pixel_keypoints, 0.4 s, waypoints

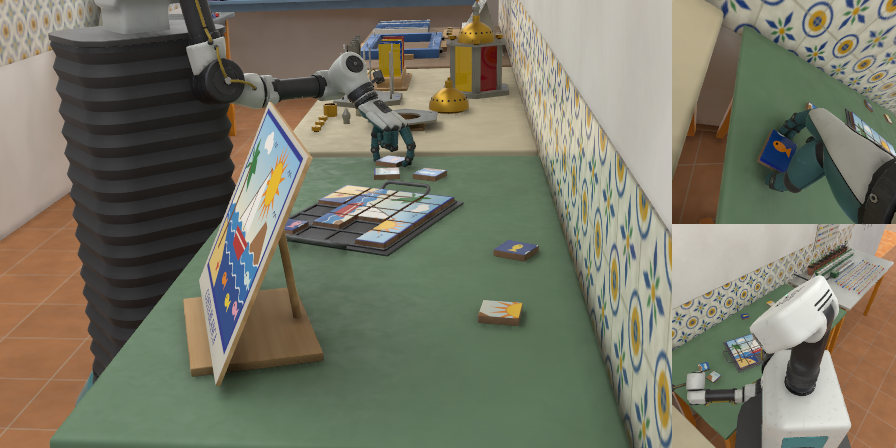R 128 -151 2162, 4 95 31, 82 15 -56, 65, tips 15 7 124, 24 86 126, 6 87 126, -10 40 66, -22 39 59. Base. Camera 1341, -4 -95 -31

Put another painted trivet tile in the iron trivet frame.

R553323500544398497565402504t500514500i500488499m500488499r500500498l501500498 B500500500
